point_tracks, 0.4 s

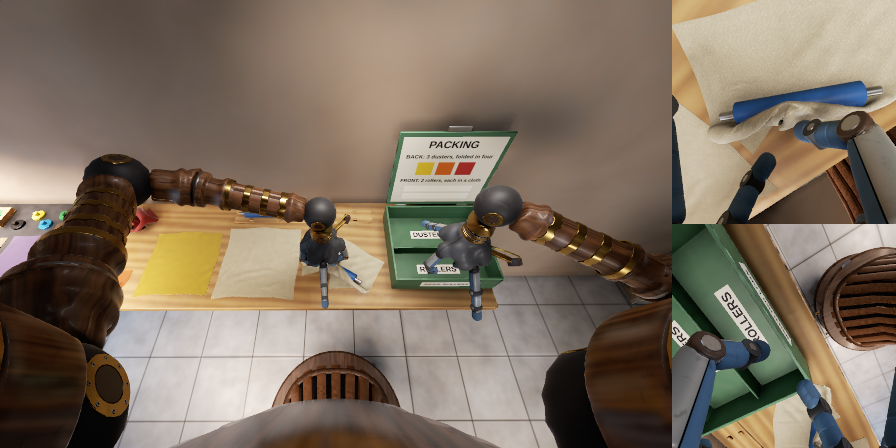R 315 122 739, 0 56 83, -97 21 -14, 49, tips 0 -34 179, 146 0 157, 0 34 179, -143 0 160. L -40 130 867, 0 55 83, 100 -4 3, 35, tips 0 28 178, 144 0 160, 0 -27 177, -142 0 161. Base. Head 0 56. Camera 872, 0 -56 -83
0: (462.4, 245.3, 0.639)
1: (456.1, 262.8, 0.744)
2: (434.2, 268.5, 0.734)
3: (0.000, -0.034, 0.179)
4: (0.146, 0.000, 0.157)
5: (0.000, 0.034, 0.179)
6: (-0.143, 0.000, 0.160)
10: (321.5, 244.6, 0.767)
11: (331.2, 261.5, 0.868)
12: (314.8, 262.3, 0.866)
13: (0.000, 0.028, 0.178)
14: (0.144, 0.000, 0.160)
15: (0.000, -0.027, 0.177)
16: (-0.142, 0.000, 0.161)
base: (0.000, 0.000, 0.000)
head: (-0.001, 0.978)

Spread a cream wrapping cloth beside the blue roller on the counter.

0: (462.3, 245.2, 0.639)
1: (456.1, 262.8, 0.744)
2: (434.2, 268.5, 0.734)
3: (0.000, -0.034, 0.178)
4: (0.146, 0.000, 0.158)
5: (0.000, 0.035, 0.179)
6: (-0.147, 0.000, 0.156)
10: (321.3, 245.9, 0.772)
11: (331.4, 264.3, 0.869)
12: (314.3, 261.5, 0.875)
13: (0.000, 0.029, 0.179)
14: (0.146, 0.000, 0.157)
15: (0.000, -0.029, 0.179)
16: (-0.146, 0.000, 0.158)
